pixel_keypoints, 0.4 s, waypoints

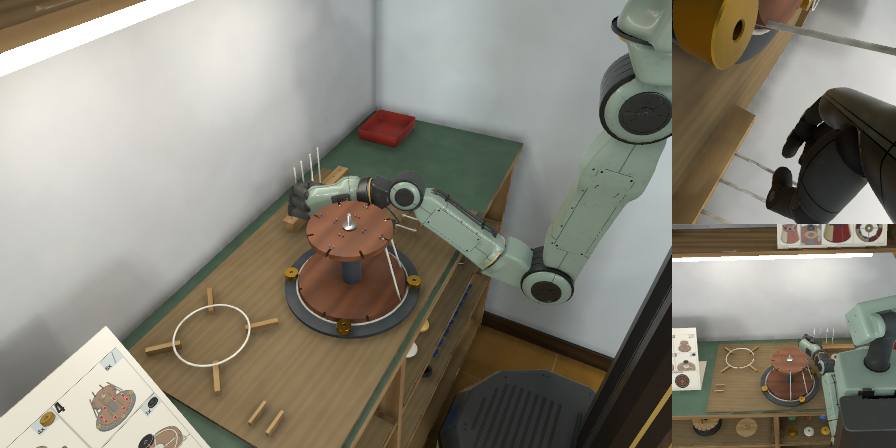R -82 -69 1164, -61 -30 73, -77 43 -47, 4, tips 22 39 129, 24 74 131, 8 52 89, -14 49 79. Base. Camera 779, -5 -77 -63

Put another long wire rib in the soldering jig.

R488474520463448518453457516i500500500m500500500r500500500 B500500500
